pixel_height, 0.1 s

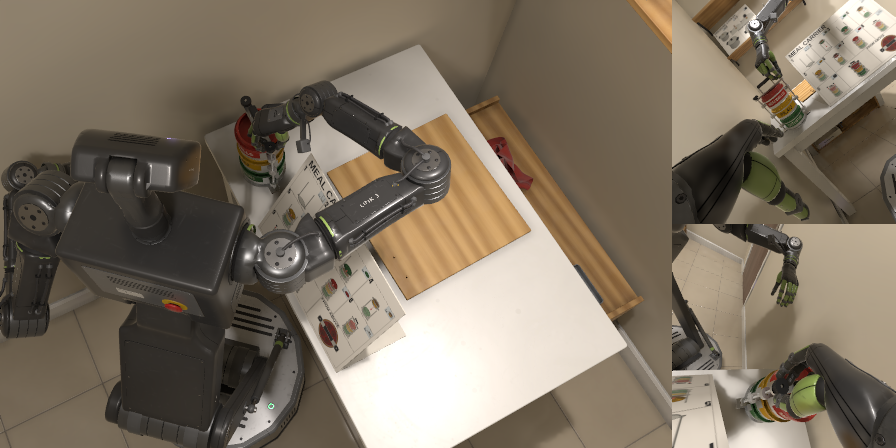R -95 1422 798, 0 100 0, -99 0 11, 17, tips 12 32 125, 23 65 125, 4 64 122, -10 41 66, -22 39 59. L -461 1506 724, 35 93 13, -86 37 -35, 96, tips 15 12 123, 21 -106 124, 4 -106 125, -13 -107 122, -28 -104 102. Base. Camera 1650, 4 92 39, 100 -4 0

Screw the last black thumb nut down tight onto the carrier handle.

R271145227500488500501t500498500i500502500m499502500r500500500l500500500 L116187144 B500500500
